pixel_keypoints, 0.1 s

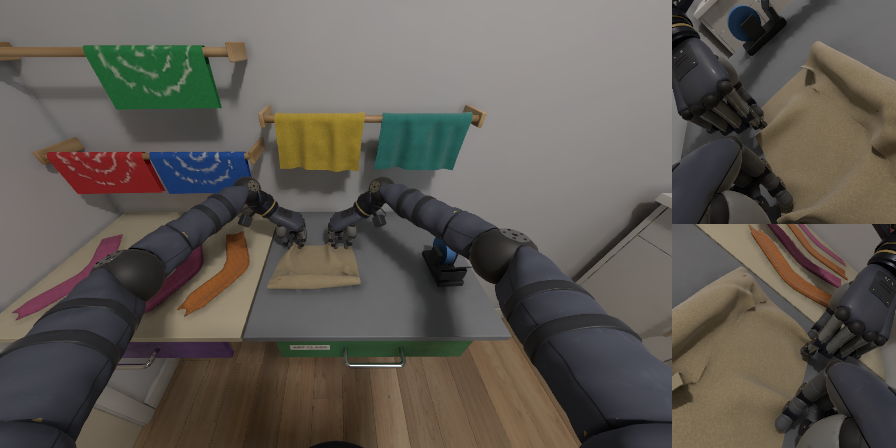R 15 68 712, -2 78 63, -100 -2 -1, 8, tips 15 30 125, 15 62 125, 6 44 75, -10 40 66, -22 39 60. L -131 68 713, 2 78 63, -100 2 1, 6, tips 15 -31 124, 15 -62 125, 7 -43 74, -10 -40 66, -21 -40 59. Base. Head 0 39. Camera 1316, 0 -78 -63

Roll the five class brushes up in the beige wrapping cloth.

R505485502506531501500530501t501501500i499500500m499500499r500500500l500500500 L453486500453531500464530500t500503501i500499500m500500500r500500500l500500500 B500500500
